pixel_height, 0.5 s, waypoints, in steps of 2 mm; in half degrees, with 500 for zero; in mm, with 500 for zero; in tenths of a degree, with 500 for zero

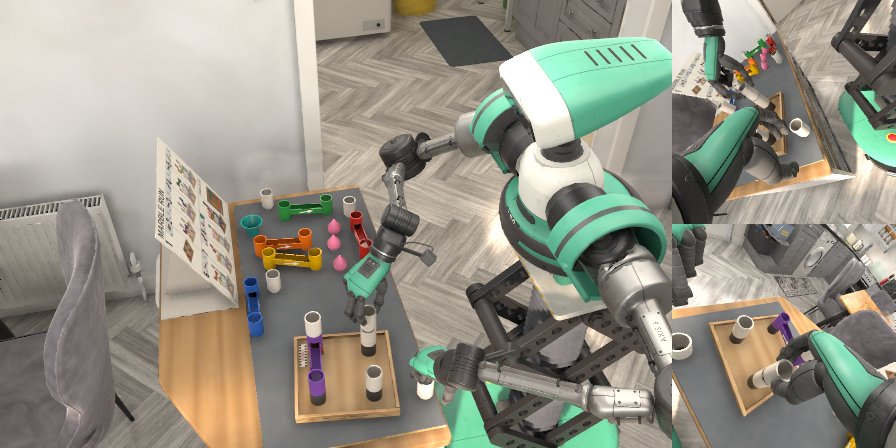R 29 1078 974, 0 100 -1, -76 0 -65, 27, tips 16 26 124, 24 67 125, 7 67 125, -10 42 56, -22 42 51. L 159 1093 792, 0 100 0, 35 0 -94, 46, tips 15 -16 124, 24 -77 125, 6 -78 125, -10 -41 66, -22 -39 59. Base. Camera 1942, -2 64 76, 100 4 0

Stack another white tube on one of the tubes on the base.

R367316427500500500485t502525492i498487496m500487495r500500500l500500500 L437386425t500500500i500500500m500501500r500500500l500500500 B500500500
